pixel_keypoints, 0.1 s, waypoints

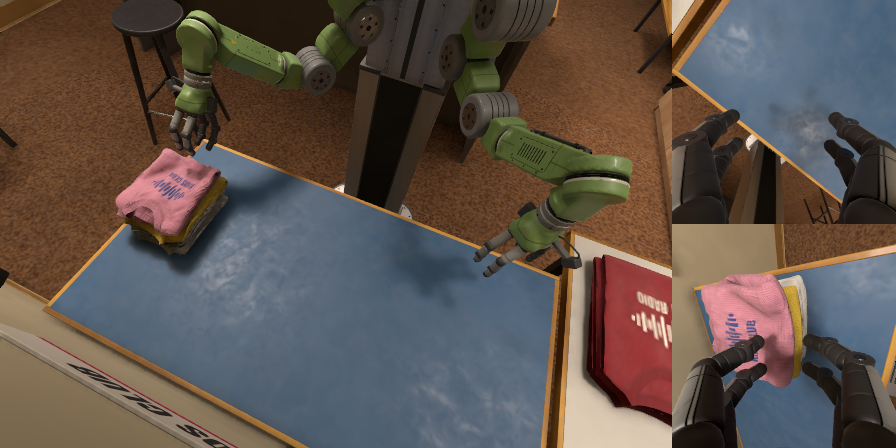R -359 -200 853, -27 81 52, 37 -41 83, 42, tips 18 -29 147, 18 29 147, -18 29 147, -18 -29 147. L 364 71 720, -13 54 83, -92 24 -30, 100, tips 18 58 147, 18 -58 147, -18 -58 147, -18 58 147. Base. Camera 1615, 6 -53 -85

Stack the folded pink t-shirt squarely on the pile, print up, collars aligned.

R361296491347372481368366491t500498500i500502500m500502500r500498500 L702503500644560499689537501t500500500i500500500m500499500r500500500 B500500500
